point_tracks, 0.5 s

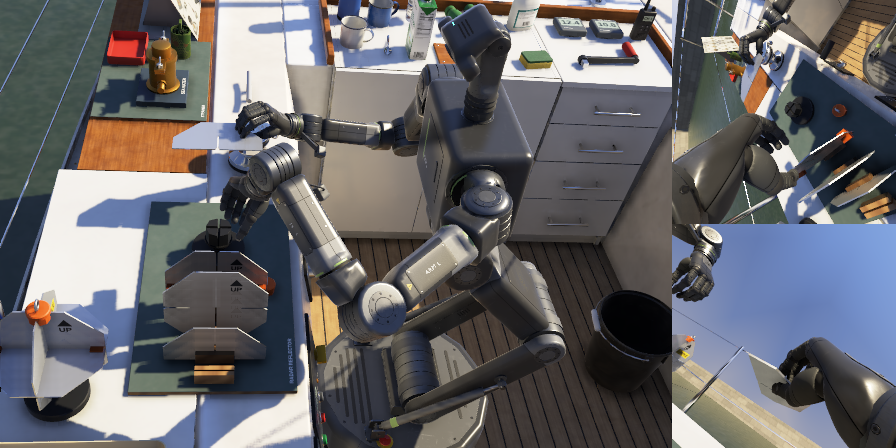R -227 -213 1849, -84 44 -32, 0 -58 -81, 0, tips 17 35 125, 21 46 116, 5 46 113, -11 44 113, -22 45 101. L -187 6 1520, -44 79 43, 10 52 -85, 40, tips 15 -19 124, 21 -74 125, 4 -74 125, -12 -75 122, -27 -77 109. Base. Camera 1359, 11 -71 -69
0: (283.4, 113.9, 1.887)
1: (240.5, 136.5, 1.857)
2: (239.6, 130.8, 1.841)
3: (0.017, 0.035, 0.125)
4: (0.021, 0.046, 0.116)
5: (0.005, 0.046, 0.113)
6: (-0.011, 0.044, 0.113)
7: (-0.022, 0.045, 0.101)
10: (264.0, 175.9, 1.469)
11: (239.7, 233.9, 1.495)
12: (239.8, 218.1, 1.545)
13: (0.015, -0.019, 0.124)
14: (0.021, -0.074, 0.125)
15: (0.004, -0.074, 0.125)
16: (-0.012, -0.075, 0.122)
17: (-0.027, -0.077, 0.109)
base: (0.000, 0.000, 0.000)

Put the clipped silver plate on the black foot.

0: (283.4, 114.0, 1.886)
1: (240.4, 136.5, 1.856)
2: (239.6, 130.9, 1.840)
3: (0.020, 0.073, 0.107)
4: (0.019, 0.033, 0.106)
5: (0.005, 0.033, 0.102)
6: (-0.011, 0.044, 0.114)
10: (263.0, 185.8, 1.484)
11: (239.0, 242.9, 1.511)
12: (239.1, 227.1, 1.561)
15: (0.004, -0.075, 0.125)
